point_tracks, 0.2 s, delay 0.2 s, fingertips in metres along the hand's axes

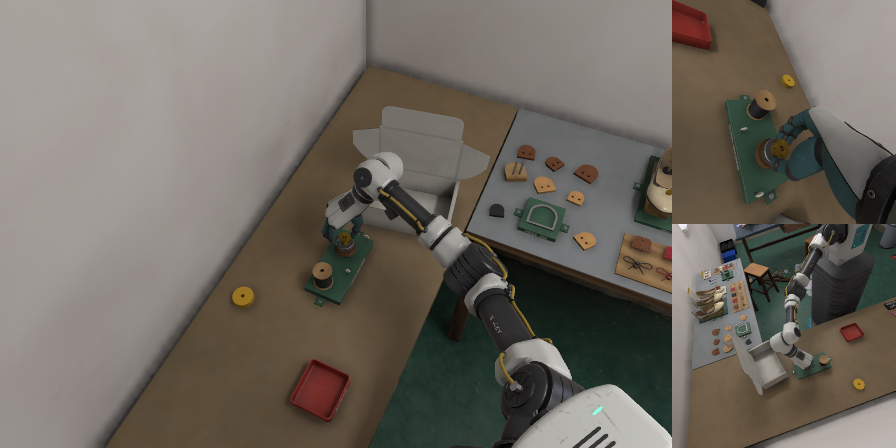R 22 33 1398, 4 58 81, -94 29 -16, 26, tips 15 26 125, 24 67 126, 6 66 126, -10 43 56, -22 42 51. Base. Camera 2051, -4 -58 -82
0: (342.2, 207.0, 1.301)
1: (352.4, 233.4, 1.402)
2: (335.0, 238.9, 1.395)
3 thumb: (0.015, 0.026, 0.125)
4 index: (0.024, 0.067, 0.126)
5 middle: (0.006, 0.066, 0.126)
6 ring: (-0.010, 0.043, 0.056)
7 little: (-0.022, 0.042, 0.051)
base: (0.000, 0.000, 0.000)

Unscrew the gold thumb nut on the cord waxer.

0: (343.2, 206.7, 1.301)
1: (356.8, 237.6, 1.394)
2: (333.1, 234.2, 1.404)
3 thumb: (0.015, 0.020, 0.125)
4 index: (0.024, 0.075, 0.126)
5 middle: (0.006, 0.074, 0.126)
6 ring: (-0.010, 0.042, 0.060)
7 little: (-0.022, 0.040, 0.054)
